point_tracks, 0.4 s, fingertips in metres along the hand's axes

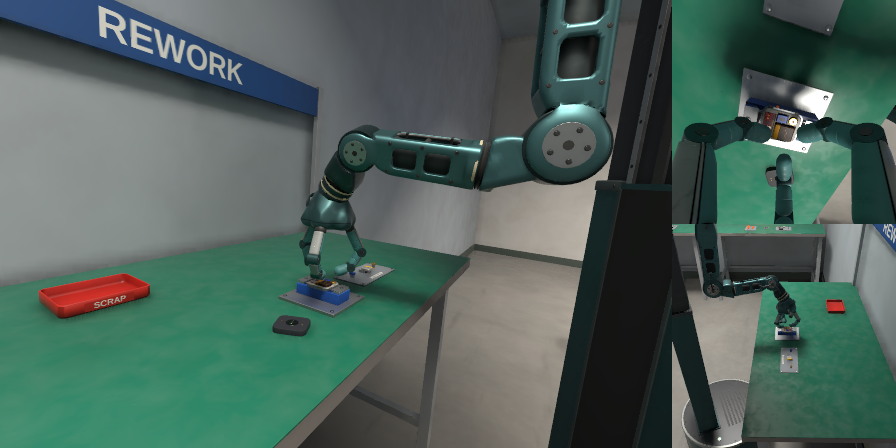R -20 96 598, -7 99 15, 67 16 -72, 34, tips 0 -25 137, 21 12 137, -22 13 136. Base. Camera 1036, 7 -99 -15
0: (328.2, 210.8, 0.580)
1: (315.2, 270.9, 0.618)
2: (333.9, 278.8, 0.579)
3 thumb: (0.000, -0.025, 0.137)
4 index: (0.021, 0.012, 0.137)
5 middle: (-0.022, 0.013, 0.136)
base: (0.000, 0.000, 0.000)

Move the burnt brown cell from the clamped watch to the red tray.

0: (328.0, 220.0, 0.582)
1: (314.9, 279.3, 0.620)
2: (333.5, 287.7, 0.581)
4 index: (0.021, 0.013, 0.137)
